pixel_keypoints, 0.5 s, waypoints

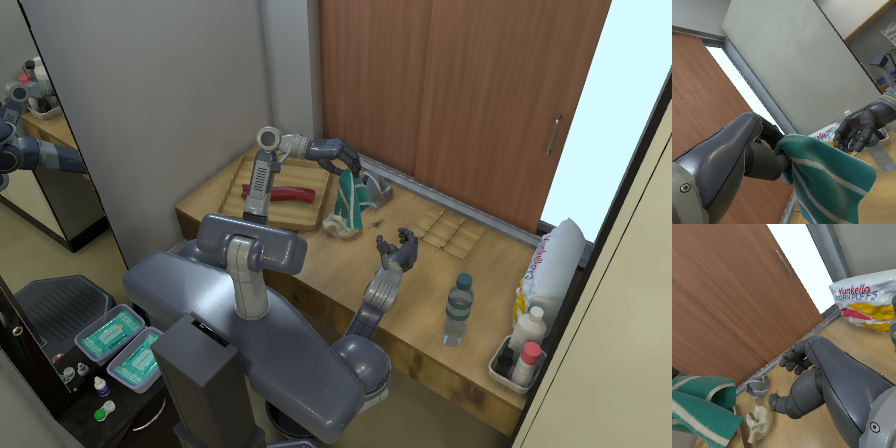R 146 32 1583, -31 -46 83, 95 -23 22, 45, tips 15 17 124, 21 77 125, 4 77 125, -12 78 122, -27 79 109. L 42 -129 1592, 69 62 38, -69 38 62, 0, tips 18 -46 121, 20 -61 126, 4 -57 125, -13 -53 121, -27 -55 109. Base. Camera 2235, -1 -70 -72

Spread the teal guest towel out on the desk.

R574543503539514496564502500t500500500i500501500m500499500r500500500l500500500 L482375504508429499514424494t500486493i500516494m500506498r500500500l500500500 B500500500
